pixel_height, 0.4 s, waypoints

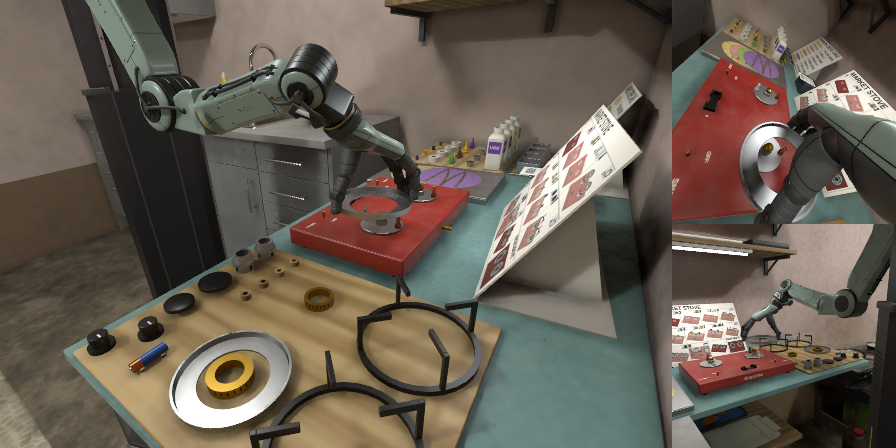R 61 247 630, 2 100 2, 86 -3 50, 115, tips 19 -25 140, 28 136 143, 6 135 145, -16 130 144. Base. Camera 373, -2 43 90, 100 4 0

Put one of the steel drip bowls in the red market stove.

R393182129500515499500t499507502i500487505m500491502r501497501 B500500500
